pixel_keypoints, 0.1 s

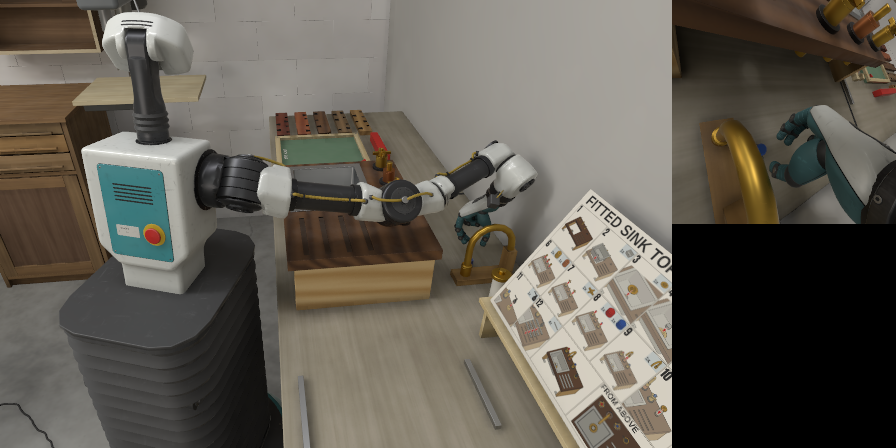R 370 43 1269, 15 88 46, -78 -18 60, 32, tips 15 23 124, 23 71 125, 7 70 125, -10 40 66, -22 39 59. Base. Camera 786, 1 -84 -54

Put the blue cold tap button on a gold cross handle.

R635466500644530498626524498t500500500i500500500m500500500r500500500l500500500 B500500500
